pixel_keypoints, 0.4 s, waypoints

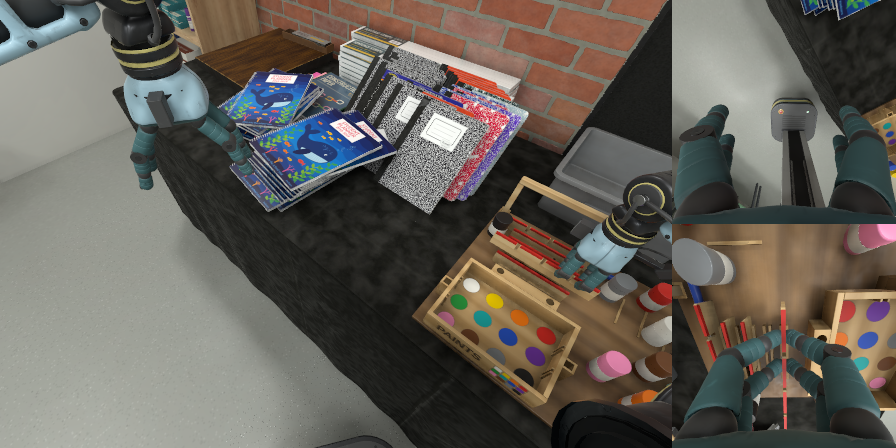R 447 98 605, 0 62 78, -69 56 -45, 0, tips 19 -7 130, 19 7 130, -19 7 131, -19 -7 130. L -192 -82 442, 0 63 77, 98 -17 14, 112, tips 19 66 131, 19 -66 131, -19 -66 131, -19 66 131. Base. Camera 622, 0 -63 -78

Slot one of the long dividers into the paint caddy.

R769600353724643378720655376t500518490i500472481m500472481r500528482 L324284498409401499312421499 B500500500
